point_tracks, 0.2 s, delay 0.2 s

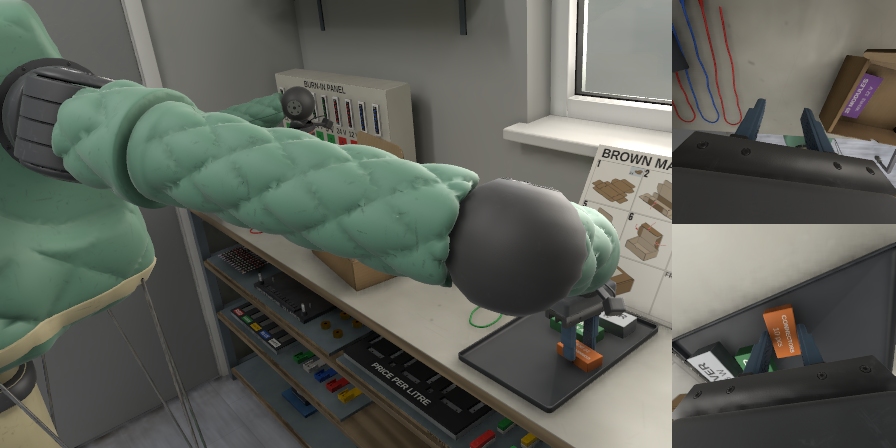R 419 213 1039, 13 90 41, -89 29 -35, 35. L -70 -121 1633, 13 90 41, 44 32 -84, 50. Base. Camera 699, -13 -90 -41
0: (580.5, 286.5, 0.990)
1: (590.1, 340.8, 1.048)
2: (566.2, 352.3, 1.029)
10: (302.2, 135.9, 1.584)
11: (314.5, 181.9, 1.604)
12: (304.0, 175.2, 1.663)
base: (0.000, 0.000, 0.000)

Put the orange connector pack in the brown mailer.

0: (549.2, 237.8, 0.996)
1: (559.7, 294.8, 1.054)
2: (537.0, 304.7, 1.036)
10: (302.1, 135.8, 1.584)
11: (314.4, 181.8, 1.603)
12: (303.9, 175.1, 1.663)
